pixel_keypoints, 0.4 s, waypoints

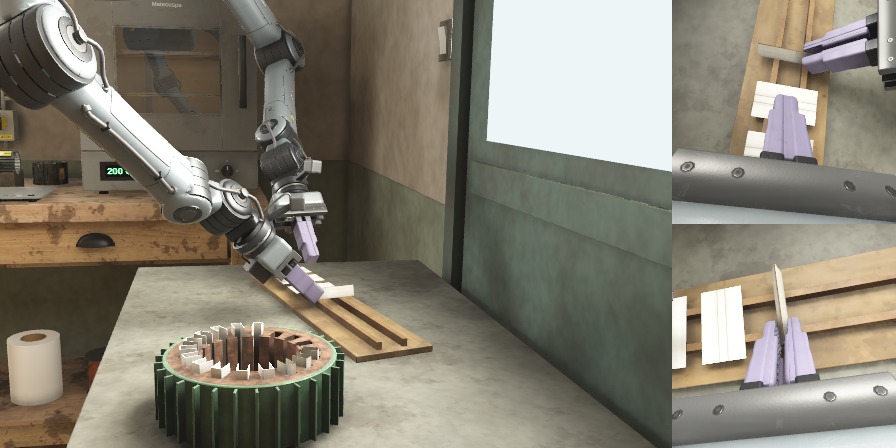R -40 111 1172, 63 66 41, 41 16 -90, 10. L -45 54 1261, 28 81 -51, -91 6 -40, 0. Base. Camera 353, 1 -98 -18

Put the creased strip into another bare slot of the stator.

R418456445469528445470538447 L457463500
